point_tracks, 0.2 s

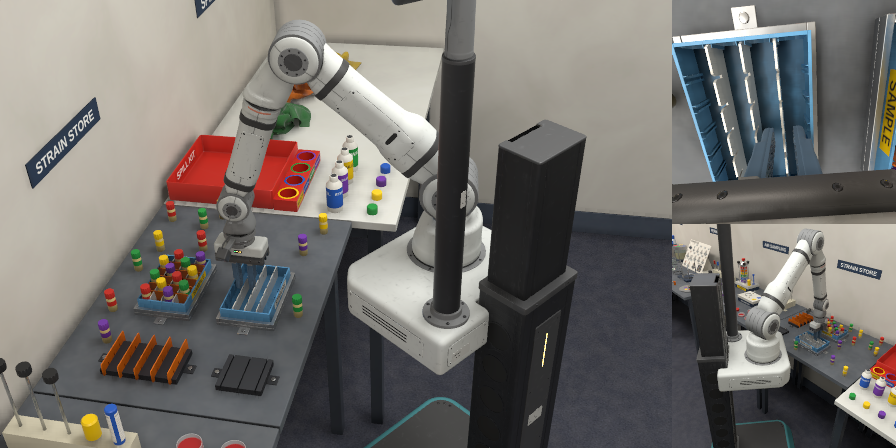R -205 133 1841, 3 82 58, -98 -10 20, 20. Base. Camera 1190, -4 -82 -57
0: (239.6, 239.2, 1.771)
1: (253.3, 282.6, 1.837)
2: (236.6, 280.6, 1.845)
base: (0.000, 0.000, 0.000)

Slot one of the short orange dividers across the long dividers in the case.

0: (239.1, 236.3, 1.767)
1: (252.9, 279.9, 1.832)
2: (236.2, 277.9, 1.840)
